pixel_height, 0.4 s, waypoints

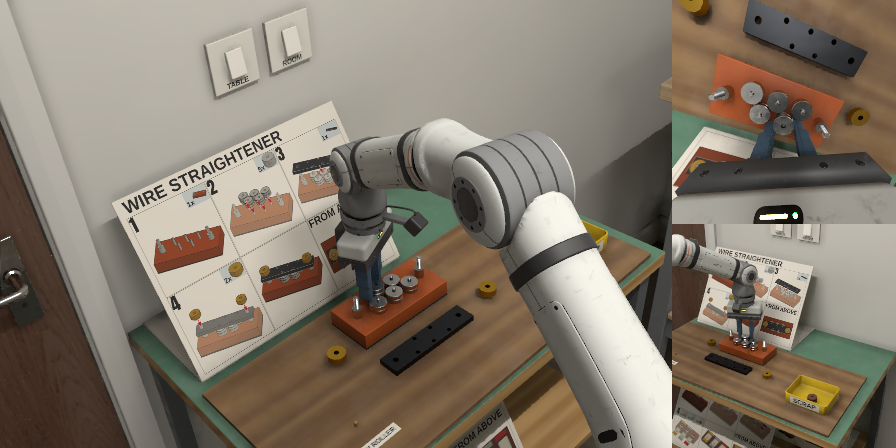R -20 765 914, 0 100 0, -42 0 -91, 27. Camera 825, -6 57 82, 100 10 0

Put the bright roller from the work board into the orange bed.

R370289051500500500490
